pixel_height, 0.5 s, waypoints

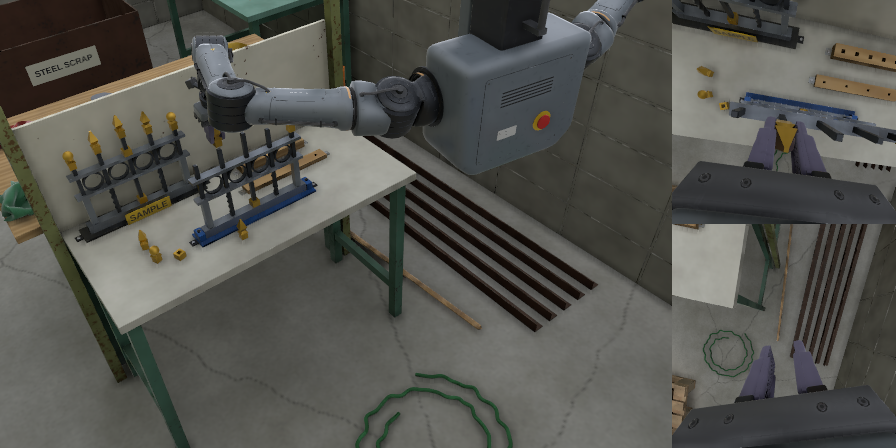R 428 885 1793, -22 97 13, 51 0 86, 27. L -381 933 1450, -15 97 21, 80 0 59, 24. Base. Camera 1260, -3 66 75, 100 5 0

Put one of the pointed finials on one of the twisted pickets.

R487049375 L216140308500500500476 B500500500
